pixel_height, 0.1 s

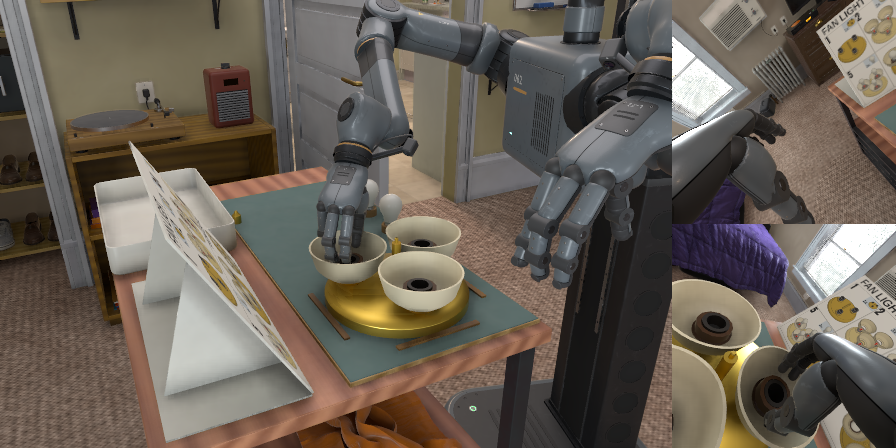R 6 423 841, -3 100 -4, -39 -5 -92, 52, tips 16 12 124, 27 80 124, 6 81 125, -13 40 67. L 217 241 474, 0 100 0, 88 0 47, 96, tips 17 13 122, 29 -106 123, 6 -107 125, -18 -107 121. Camera 518, -1 41 91, 100 3 0

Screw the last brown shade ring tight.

R346246096499472500501t500500500i500500500m500500500r500500500 L579242277
